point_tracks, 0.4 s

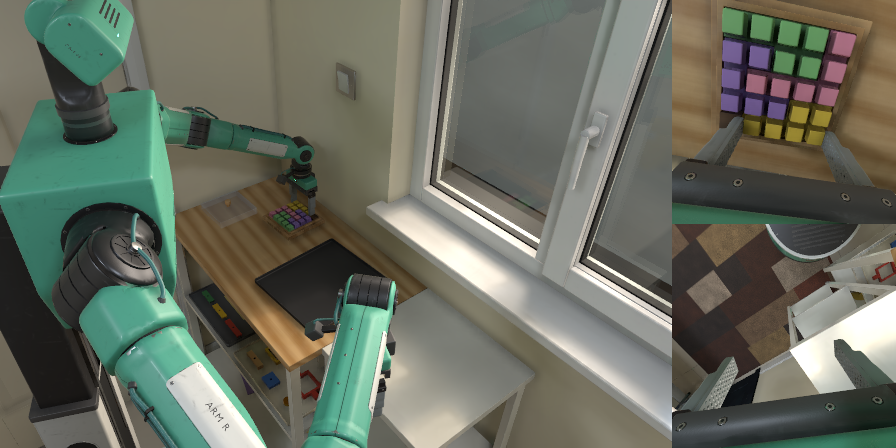R 54 284 1012, 0 80 60, -25 -58 78, 110. L -113 -65 1896, 0 80 60, -64 -46 62, 89. Base. Camera 1129, 0 -80 -60
0: (367.1, 335.5, 0.940)
1: (376.0, 411.5, 0.962)
2: (354.9, 353.7, 1.063)
10: (300.4, 173.4, 1.824)
11: (292.0, 196.7, 1.930)
12: (311.4, 211.1, 1.862)
base: (0.000, 0.000, 0.000)

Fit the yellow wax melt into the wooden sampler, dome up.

0: (367.2, 335.4, 0.941)
1: (376.0, 411.4, 0.962)
2: (355.0, 353.6, 1.063)
10: (300.4, 173.6, 1.825)
11: (291.2, 196.3, 1.934)
12: (312.2, 212.1, 1.860)
